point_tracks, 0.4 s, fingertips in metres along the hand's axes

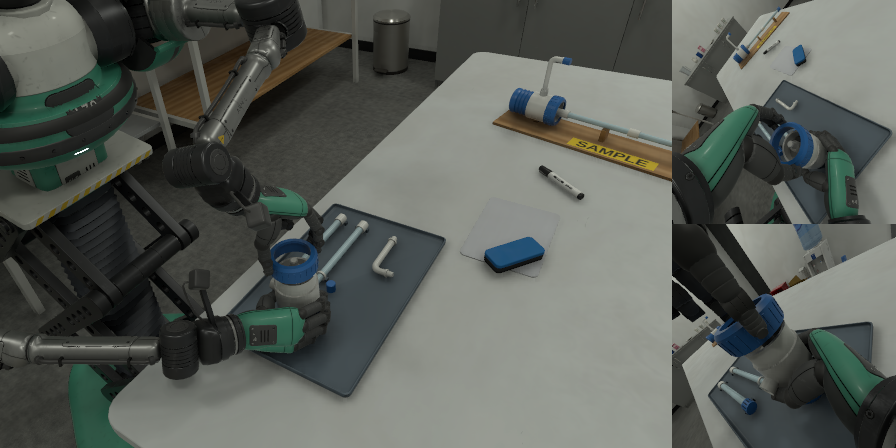R -54 117 841, 33 -31 89, 94 16 -29, 44, tips 16 17 123, 20 76 124, 4 75 125, -13 80 121, -28 83 109. L -69 47 762, 2 78 63, -78 40 -47, 66, tips 17 -8 125, 24 -90 126, 6 -88 125, -10 -43 56, -22 -42 51. Base. Camera 667, -4 -78 -63
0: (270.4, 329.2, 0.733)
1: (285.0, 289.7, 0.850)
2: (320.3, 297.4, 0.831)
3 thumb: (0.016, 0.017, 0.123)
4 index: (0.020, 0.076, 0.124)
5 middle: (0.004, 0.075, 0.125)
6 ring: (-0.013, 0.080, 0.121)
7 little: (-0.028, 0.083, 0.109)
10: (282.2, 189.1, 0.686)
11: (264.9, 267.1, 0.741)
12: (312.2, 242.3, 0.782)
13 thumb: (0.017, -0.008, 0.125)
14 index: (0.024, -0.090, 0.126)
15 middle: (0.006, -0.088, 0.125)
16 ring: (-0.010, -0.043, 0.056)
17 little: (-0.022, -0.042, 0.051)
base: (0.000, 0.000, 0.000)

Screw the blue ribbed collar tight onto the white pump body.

0: (270.5, 329.5, 0.734)
1: (289.1, 290.7, 0.848)
2: (316.1, 296.7, 0.834)
3 thumb: (0.018, 0.063, 0.106)
4 index: (0.020, 0.049, 0.117)
5 middle: (0.005, 0.060, 0.120)
6 ring: (-0.012, 0.070, 0.120)
7 little: (-0.027, 0.080, 0.109)
10: (285.1, 197.4, 0.699)
11: (271.3, 272.3, 0.754)
12: (309.9, 252.5, 0.789)
13 thumb: (0.020, -0.064, 0.106)
14 index: (0.021, -0.059, 0.122)
15 middle: (0.005, -0.059, 0.118)
16 ring: (-0.010, -0.042, 0.056)
17 little: (-0.021, -0.041, 0.052)
